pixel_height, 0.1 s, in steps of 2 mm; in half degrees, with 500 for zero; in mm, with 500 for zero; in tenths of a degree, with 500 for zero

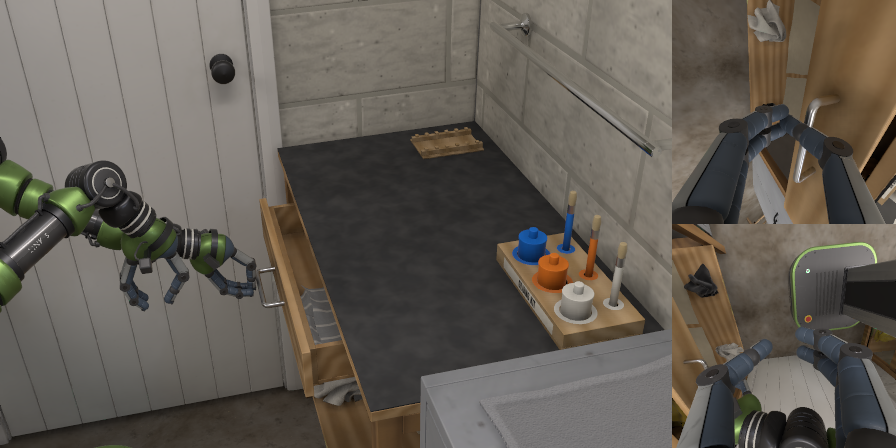R -348 807 1083, -7 100 -2, -97 -7 -21, 26, tips 0 -22 146, 12 21 147, -12 21 146. L -222 941 1287, 55 83 12, 81 -56 18, 0, tips 0 4 144, 12 -4 147, -12 -4 146. Base. Camera 1649, -2 53 85, 100 5 0

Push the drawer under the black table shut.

R155296421500500500499t500500500i500500500m500500500 L260284354500500499501t500500500i500502499m500502500 B500500500
